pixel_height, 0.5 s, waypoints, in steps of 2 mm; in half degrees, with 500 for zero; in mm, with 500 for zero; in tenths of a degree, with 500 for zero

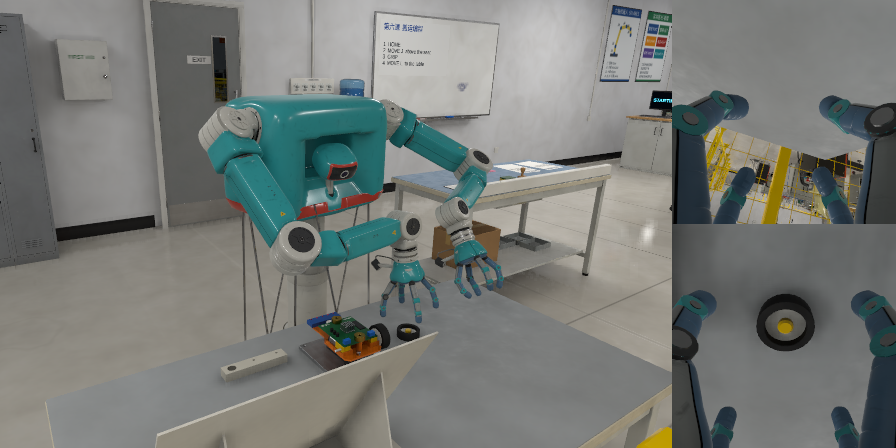R 196 569 1127, 12 99 -9, 98 -11 18, 121, tips 0 -67 123, 67 0 124, 0 67 124, -67 0 124. L 388 532 1169, 33 79 -52, -5 57 82, 70, tips 0 42 123, 42 0 123, 0 -42 123, -42 0 123. Base. Camera 1498, 1 30 95, 100 -2 0

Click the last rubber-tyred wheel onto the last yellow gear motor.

R407324441500500500466t500515500i479500500m500479500r520500500 L482288483t500500500i500500500m500500500r500500500 B500500501
